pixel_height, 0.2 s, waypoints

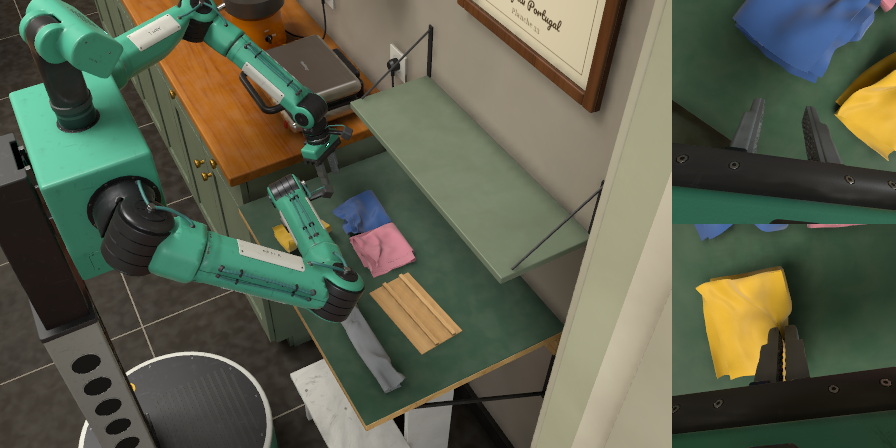R -146 1448 1345, 17 96 23, 50 12 -86, 4. L -89 1412 1529, 19 97 -12, -55 0 -84, 38. Base. Camera 1504, -4 72 69, 100 5 0

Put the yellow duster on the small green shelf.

R306226078498500499496 L329174091 B500500500
